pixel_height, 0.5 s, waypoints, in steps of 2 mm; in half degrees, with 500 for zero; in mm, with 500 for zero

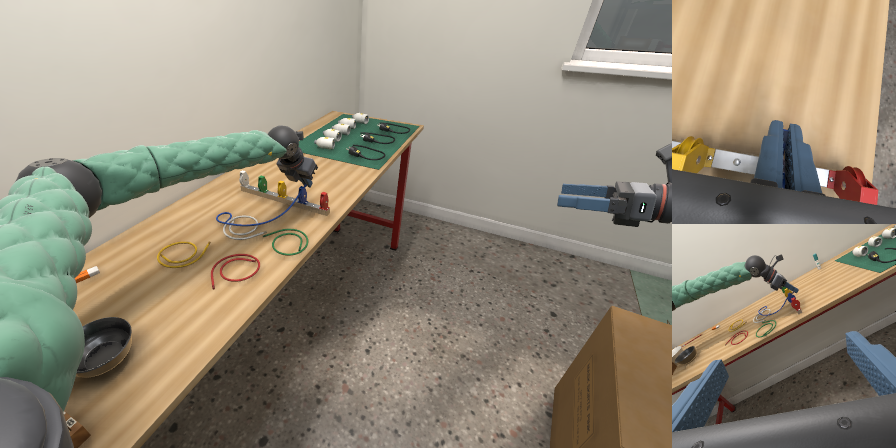R 451 339 575, -82 20 54, 58 24 78, 110. L -94 530 977, 25 85 47, 88 0 -47, 5. Camera 1405, 0 58 82, 100 0 0

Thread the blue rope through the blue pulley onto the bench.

R566194533500500500500 L320175430513480495495
